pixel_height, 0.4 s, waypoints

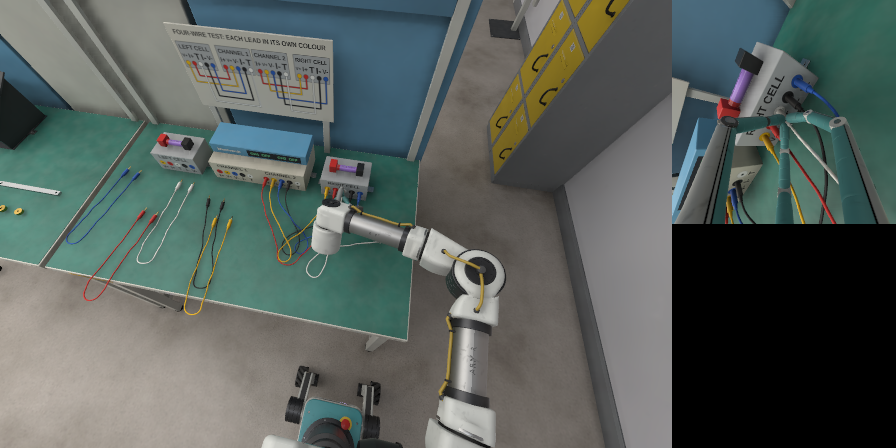R 20 837 568, 16 55 82, -11 83 -54, 3, tips 0 -4 197, 7 6 198, -8 6 198. Base. Camera 889, 0 88 48, 100 0 0

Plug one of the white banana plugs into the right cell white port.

R341197051501500499497t500500499i493495498m508494497 B500500500
